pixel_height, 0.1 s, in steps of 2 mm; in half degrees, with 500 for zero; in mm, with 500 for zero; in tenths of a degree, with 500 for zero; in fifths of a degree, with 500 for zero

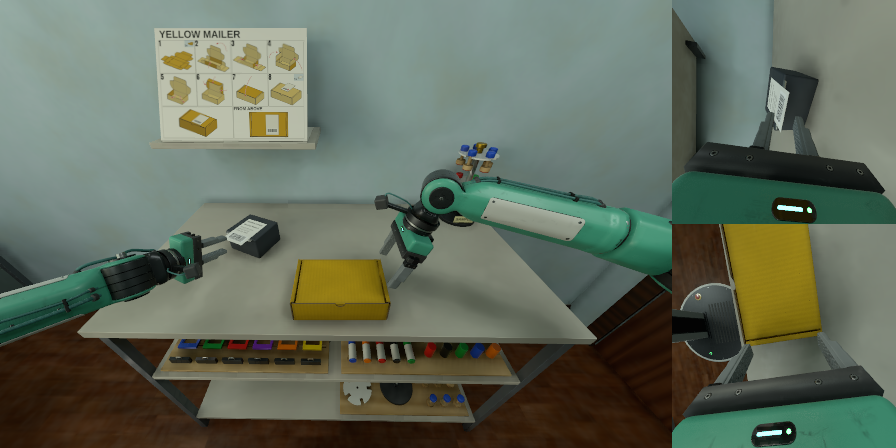R 126 387 379, -34 94 0, -1 0 100, 96. L -320 409 477, 40 34 85, -14 94 -31, 29. Base. Head 0 35. Camera 1298, 0 58 82, 100 0 0

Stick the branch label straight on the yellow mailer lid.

R388265455500500500500 L227243439507500497492 B500500500 E499500
